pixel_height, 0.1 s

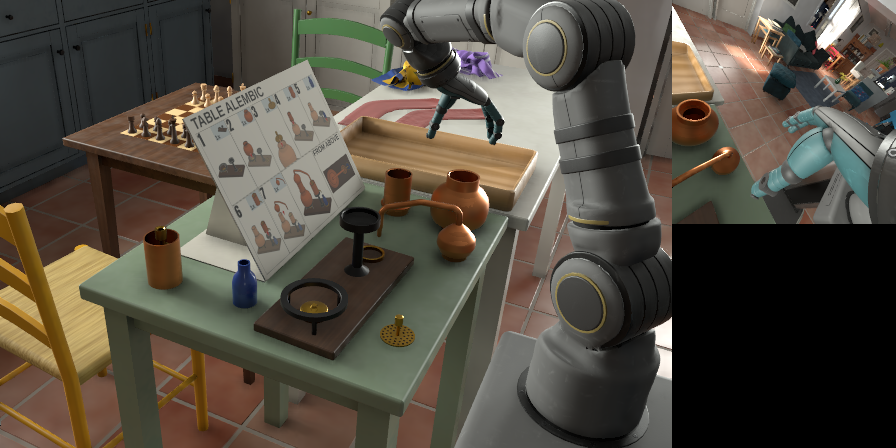R 217 386 1014, 0 99 16, 100 0 -2, 81, tips 13 -9 103, 20 88 104, 5 89 105. Base. Camera 645, 2 48 88, 100 -4 0

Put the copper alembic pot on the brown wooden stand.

R466132236501500500500t500500500i500500500m500500500 B500500500
